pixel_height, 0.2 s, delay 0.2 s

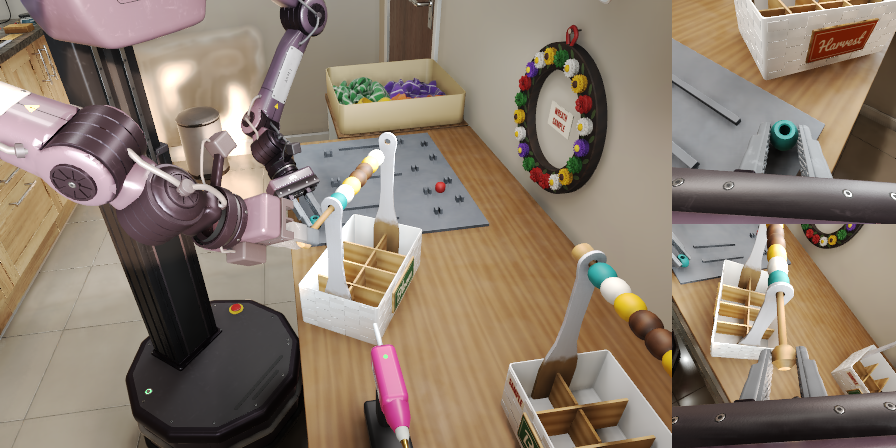R -65 385 519, 59 62 52, 81 -46 -38, 23. L -80 623 906, 50 57 -65, -79 0 -61, 27. Base. Camera 656, -3 57 82, 100 5 0

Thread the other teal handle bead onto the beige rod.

R300237271500500500490 L334192100480491521496 B500500500
